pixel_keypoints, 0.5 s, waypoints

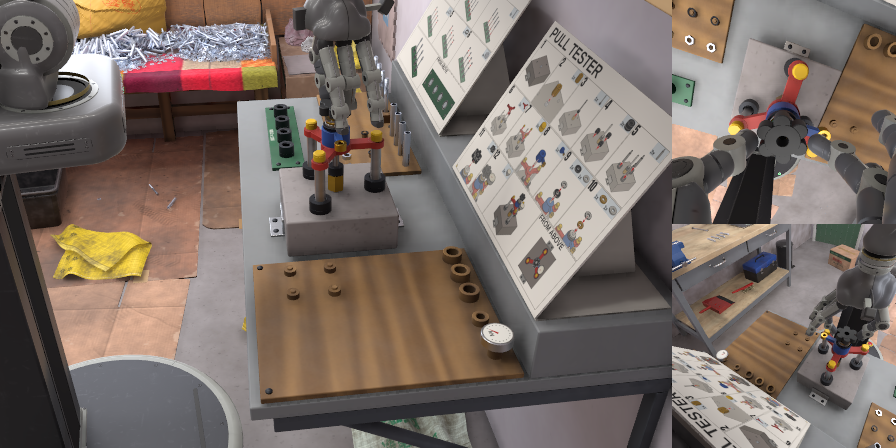R -1 -207 1189, 2 84 54, 39 49 -78, 50, tips 0 -39 176, 30 95 176, 0 35 178, -30 98 175. Camera 716, 0 -84 -55

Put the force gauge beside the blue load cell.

R508191439491297439528316447t500498500i500527483m500503500r500525483
